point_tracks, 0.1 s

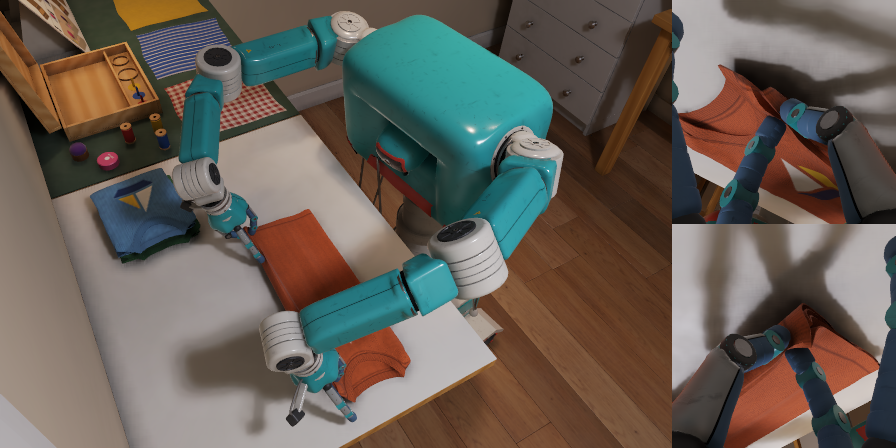R -192 20 1223, 29 48 83, 83 -56 4, 1, tips 0 -4 124, 75 0 122, 0 10 125, -76 0 122. L -9 274 1009, 30 48 82, -83 56 -2, 0, tips 0 6 124, 75 0 122, 0 -8 125, -76 0 121. Base. Camera 982, 0 -65 -76
0: (219.4, 203.9, 1.124)
1: (240.8, 235.3, 1.223)
2: (249.0, 229.8, 1.224)
3: (0.000, -0.004, 0.124)
4: (0.075, 0.000, 0.122)
5: (0.000, 0.010, 0.125)
6: (-0.076, 0.000, 0.122)
10: (306.4, 359.0, 0.911)
11: (325.0, 382.0, 1.009)
12: (334.6, 375.4, 1.010)
13: (0.000, 0.006, 0.124)
14: (0.075, 0.000, 0.122)
15: (0.000, -0.008, 0.125)
16: (-0.076, 0.000, 0.121)
base: (0.000, 0.000, 0.000)

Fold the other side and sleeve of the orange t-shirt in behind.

0: (213.8, 208.6, 1.126)
1: (235.3, 239.9, 1.224)
2: (243.2, 234.7, 1.225)
3: (0.000, 0.007, 0.118)
5: (0.000, -0.007, 0.116)
10: (299.7, 364.2, 0.912)
11: (318.4, 387.3, 1.010)
12: (327.8, 380.9, 1.011)
13: (0.000, -0.004, 0.119)
15: (0.000, 0.008, 0.116)
16: (-0.076, 0.000, 0.122)
